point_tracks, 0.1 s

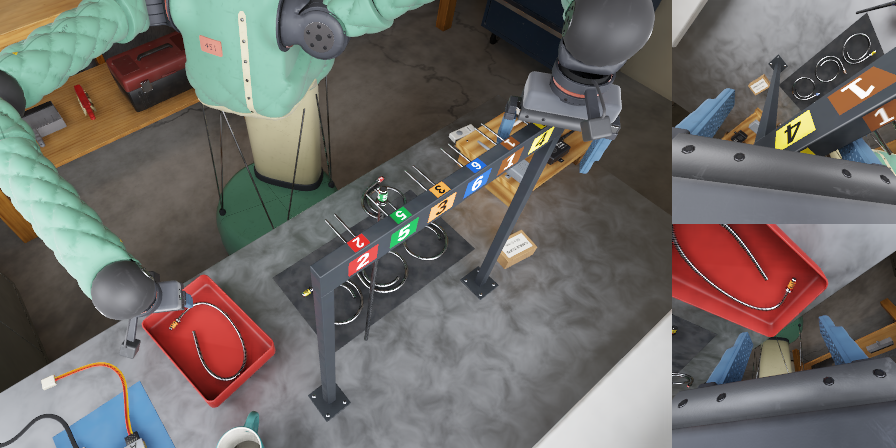R -327 154 941, -4 26 96, -99 10 -7, 80. L 299 -101 715, 0 57 82, -96 -22 16, 110. Camera 1009, 0 -57 -82
0: (142.5, 296.2, 0.826)
1: (190.1, 300.8, 0.945)
2: (137.0, 306.8, 0.938)
10: (574.3, 87.6, 0.616)
11: (496.1, 144.7, 0.725)
12: (588.5, 162.7, 0.704)

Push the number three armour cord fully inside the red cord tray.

0: (140.7, 292.9, 0.817)
1: (189.1, 297.8, 0.936)
2: (135.5, 303.8, 0.929)
10: (574.3, 87.3, 0.616)
11: (496.1, 144.6, 0.725)
12: (588.6, 162.5, 0.704)
